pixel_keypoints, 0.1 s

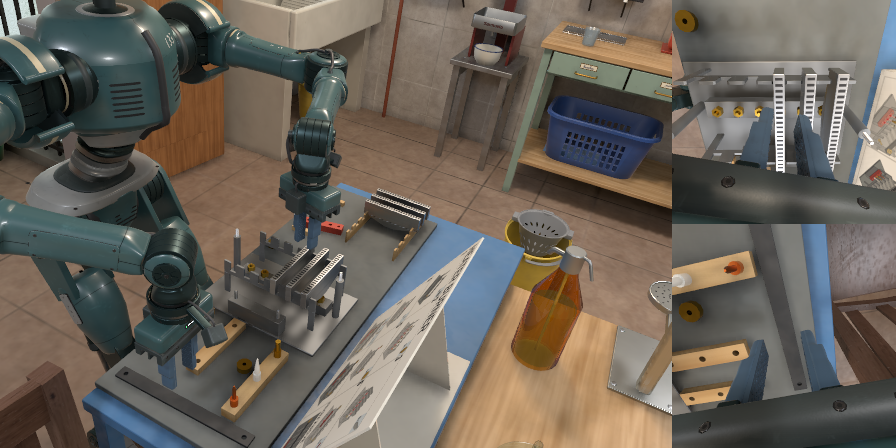R -231 216 833, -10 83 55, -45 46 -77, 34. L -56 27 1059, -9 82 56, 74 43 -52, 22. Base. Camera 759, 10 -83 -56

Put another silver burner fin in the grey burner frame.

R339626500 L488427528489516525476499528 B500500500
